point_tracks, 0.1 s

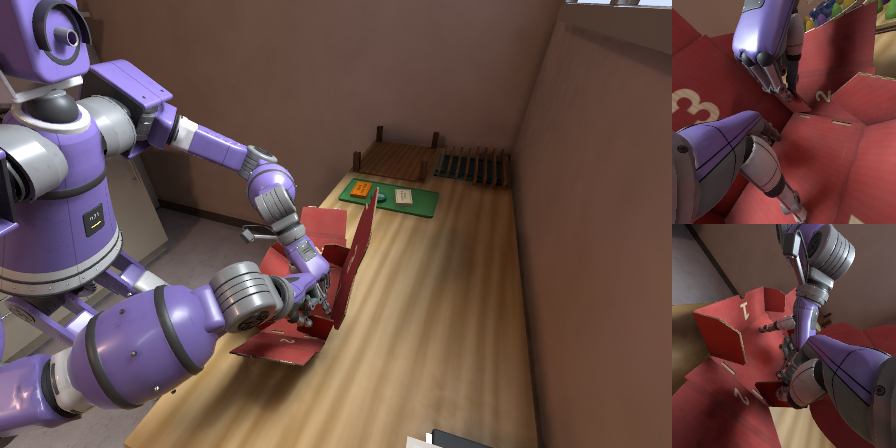R -55 181 583, 31 77 55, 17 -62 77, 0, tips 14 41 123, 16 53 125, 7 45 63, -10 43 55. L -58 165 694, 3 82 58, -72 -38 58, 70, tips 14 11 123, 15 -103 124, 6 -44 74, -10 -40 66. Base. Camera 1372, -2 -81 -59
0: (280.5, 275.1, 0.516)
1: (305.1, 322.3, 0.575)
2: (307.6, 313.3, 0.591)
3: (0.014, 0.041, 0.123)
4: (0.016, 0.053, 0.125)
5: (0.007, 0.045, 0.063)
6: (-0.010, 0.043, 0.055)
10: (304.8, 255.9, 0.625)
11: (296.5, 285.8, 0.720)
12: (323.1, 306.4, 0.668)
13: (0.014, 0.011, 0.123)
14: (0.015, -0.103, 0.124)
15: (0.006, -0.044, 0.074)
16: (-0.010, -0.040, 0.066)
base: (0.000, 0.000, 0.000)

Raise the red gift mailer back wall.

0: (276.8, 279.3, 0.525)
1: (300.6, 325.5, 0.584)
2: (303.3, 316.5, 0.599)
3: (0.020, 0.061, 0.115)
4: (0.021, 0.033, 0.115)
10: (304.8, 261.6, 0.634)
11: (298.2, 291.5, 0.726)
12: (320.0, 308.9, 0.683)
13: (0.019, -0.008, 0.127)
14: (0.016, -0.091, 0.127)
